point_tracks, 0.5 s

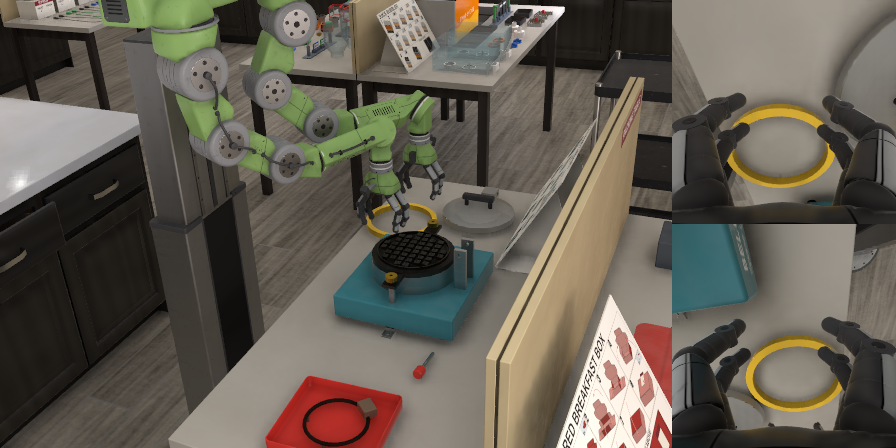R 126 -8 2131, 6 88 46, -83 -21 52, 79, tips 18 -48 147, 18 48 147, -18 47 147, -18 -48 147. L 245 -99 2316, 8 88 47, 82 21 -53, 79, tips 18 48 147, 18 -48 147, -18 -48 147, -18 48 147. Base. Camera 1092, -7 -88 -48
0: (380.6, 179.1, 2.075)
1: (398.5, 224.1, 2.105)
2: (366.4, 216.3, 2.156)
3: (0.018, -0.048, 0.147)
4: (0.018, 0.048, 0.147)
5: (-0.018, 0.047, 0.147)
6: (-0.018, -0.048, 0.147)
10: (418.6, 150.6, 2.260)
11: (435.0, 192.1, 2.290)
12: (404.8, 185.7, 2.342)
13: (0.018, 0.048, 0.147)
14: (0.018, -0.048, 0.147)
15: (-0.018, -0.048, 0.147)
16: (-0.018, 0.048, 0.147)
base: (0.000, 0.000, 0.000)

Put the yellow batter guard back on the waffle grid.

0: (381.0, 186.3, 2.098)
1: (399.9, 229.5, 2.133)
2: (366.0, 223.5, 2.176)
5: (-0.018, 0.048, 0.147)
10: (415.2, 151.7, 2.282)
11: (432.2, 191.8, 2.318)
12: (400.3, 186.9, 2.361)
